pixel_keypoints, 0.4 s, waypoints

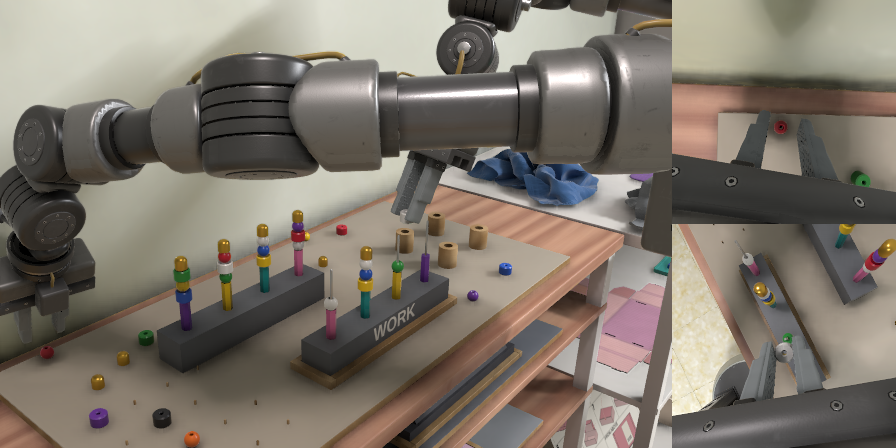R 93 -18 921, -35 93 13, -56 -32 77, 19. L -367 127 887, -26 71 66, 78 -24 57, 30. Base. Camera 521, 0 -92 -39

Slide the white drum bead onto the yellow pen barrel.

R604347500578483503562472498 L208553503228640503188659503 B500500500
